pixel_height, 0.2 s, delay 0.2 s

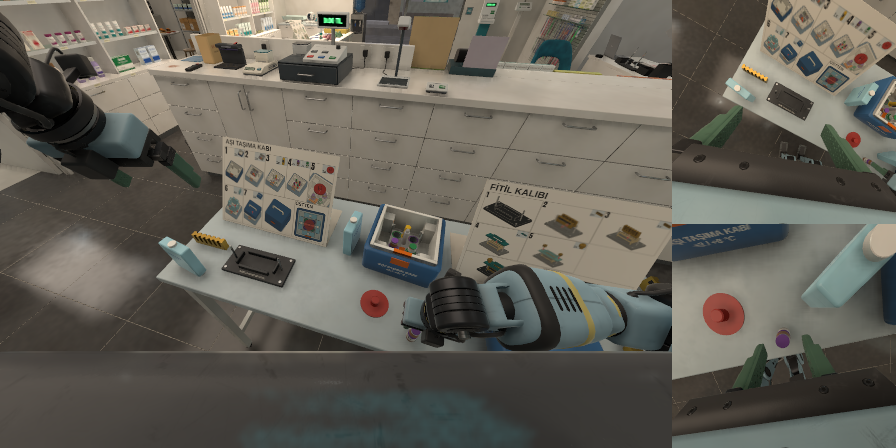R 193 535 176, 5 98 17, 95 0 -30, 50. L -299 223 311, 0 91 42, 100 0 -1, 110. Base. Head 0 47. Camera 620, 0 73 68, 100 0 0

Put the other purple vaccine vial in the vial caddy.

R415330052500500500500 L157178397 B500500500
